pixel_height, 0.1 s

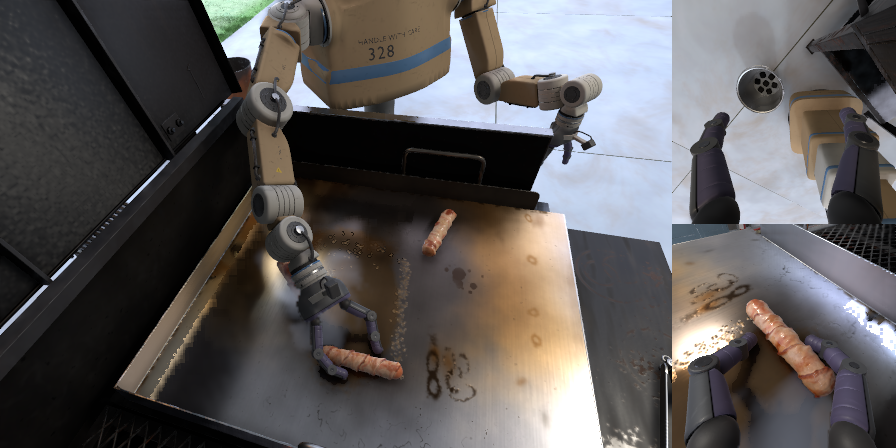R -3 614 279, 47 54 -70, -83 0 -56, 56, tips 0 -40 146, 0 33 147. L 561 694 861, 0 100 0, -88 0 -48, 126, tips 0 75 146, 0 -74 147. Camera 806, -5 71 70, 100 6 0

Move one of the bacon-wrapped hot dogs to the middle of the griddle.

R356359188500500500479t500512500i500488500 L547168112500500500500
